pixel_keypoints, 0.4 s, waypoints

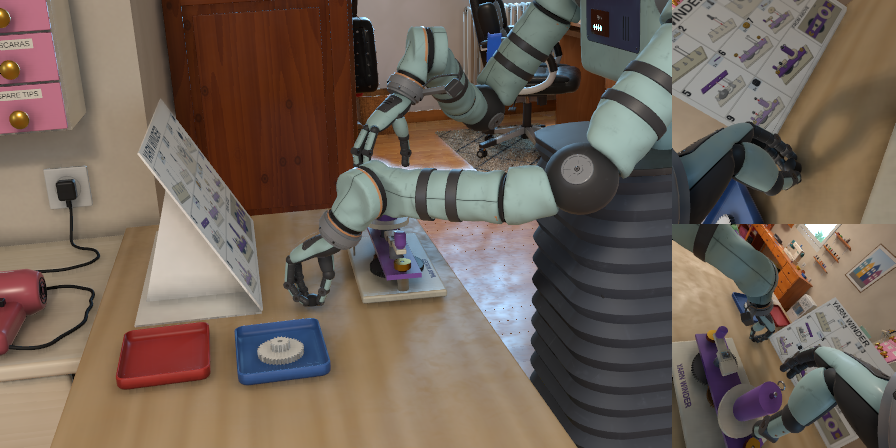R 82 -98 1326, 5 94 34, -86 21 -46, 67, tips 13 -1 104, 20 79 105, 5 79 105. L -36 112 1216, 5 94 33, 97 4 -26, 9, tips 13 -28 104, 22 -50 106, 5 -48 104. Base. Camera 529, -6 -94 -34

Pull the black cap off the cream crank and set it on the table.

R545304500568404499527418501t500501500i500500500m500499500 L471500501482611502470610500t503482494i497511496m499507497 B500500500
